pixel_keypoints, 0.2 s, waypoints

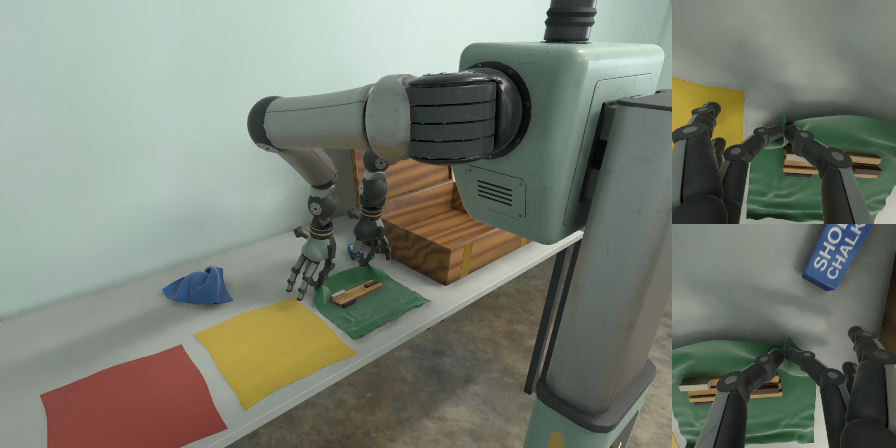R 84 107 1329, -8 88 47, 77 -24 59, 0, tips 0 -9 145, 23 78 145, 0 8 147, -23 78 145. L -50 155 1221, -7 88 47, 74 -27 62, 0, tips 0 9 145, 23 -78 145, 0 -7 147, -23 -78 145. Base. Camera 684, 2 -91 -41

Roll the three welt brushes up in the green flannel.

R535498493527553494532550494t500525485i500500500m500462475r500500501 L485526493485581494479584494t500474485i500500500m500537474r500500500 B500500500
